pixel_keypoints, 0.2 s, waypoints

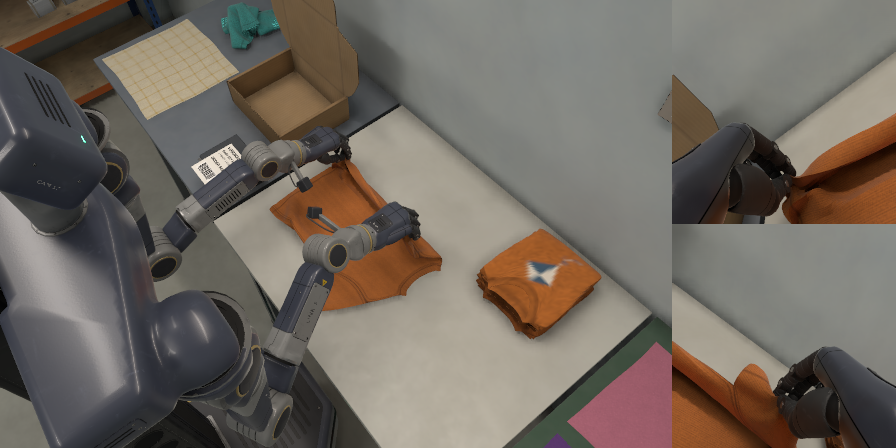R 140 8 1139, 44 23 87, 67 -73 -15, 0, tips 15 54 119, 22 61 126, 3 58 126, -12 51 122, -28 53 109. L 15 -162 1301, 45 23 86, -67 73 15, 0, tips 14 -50 120, 21 -58 126, 4 -56 125, -13 -50 121, -28 -51 109. Base. Camera 1046, -8 -54 -83

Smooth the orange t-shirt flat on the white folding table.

R537498510557519509563509508t506526482i498472487m501486493r500500500l500500500 L479380504501408503507399502t507469480i498527487m502513493r500500500l500500500 B500500500
